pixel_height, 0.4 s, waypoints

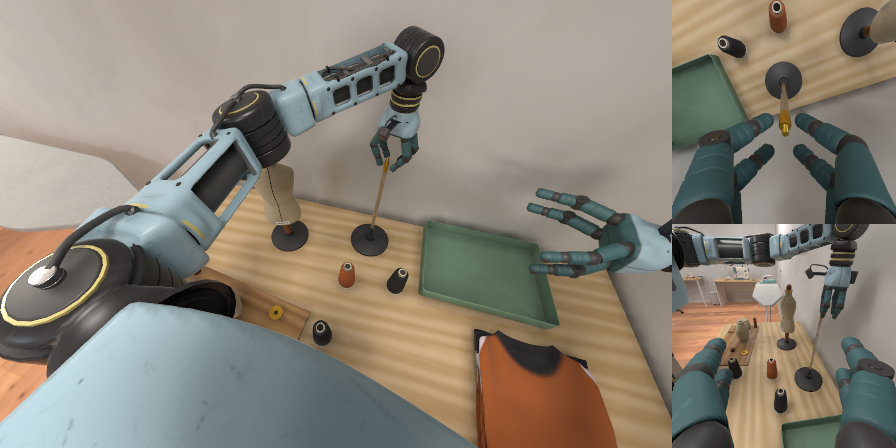R 339 305 205, -89 22 40, 41 -3 91, 112, tips 19 -66 131, 19 66 131, -19 66 131, -19 -66 131. L 137 366 460, -1 100 0, -82 -1 58, 20, tips 19 18 131, 19 -18 131, -19 -18 131, -19 18 131. Base. Head 29 54. Camera 730, 0 81 58, 100 0 0

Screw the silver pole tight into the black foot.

R542229424500500500500 L382158364500380500499t500500500i500500500m500500500r500500500 B500500500 E500500
